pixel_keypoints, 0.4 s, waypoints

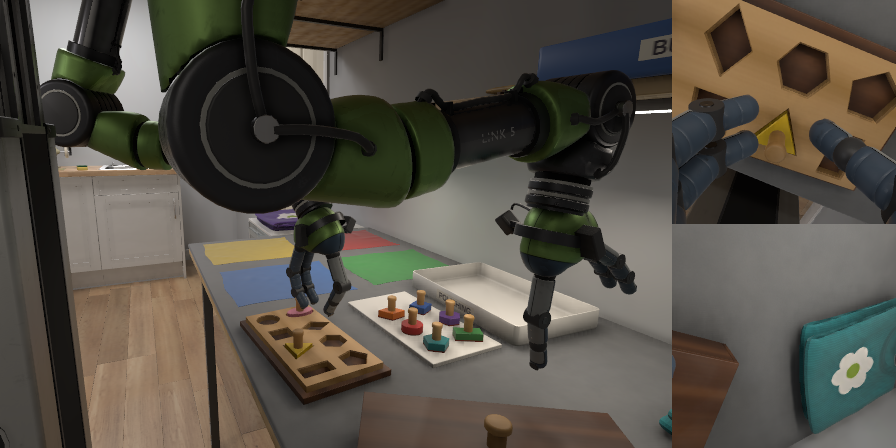R 285 108 487, 42 82 38, 80 -54 28, 126, tips 0 -75 146, 12 74 147, -12 74 147. L -28 124 666, -1 97 25, 71 18 -68, 29, tips 0 24 145, 12 -23 147, -12 -22 146. Base. Camera 1147, 1 -98 -20

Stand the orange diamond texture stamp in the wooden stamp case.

R719512500 L545488653549591631538577648t500500500i500500500m500500500
